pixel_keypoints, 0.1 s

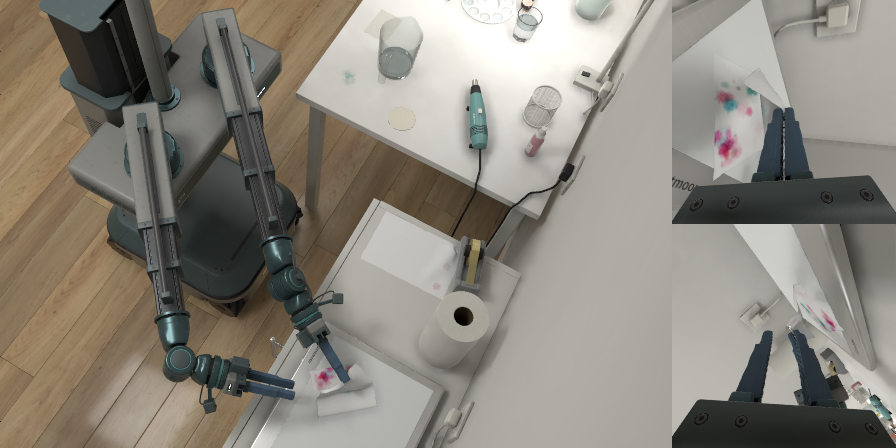R -101 355 1511, 95 27 19, -8 -37 93, 29. L 17 335 1544, 53 85 -5, 22 -19 -96, 2. Camera 2423, 6 -42 -90

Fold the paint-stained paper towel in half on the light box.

R400719504454747504453732505 L477654503506724508504724503
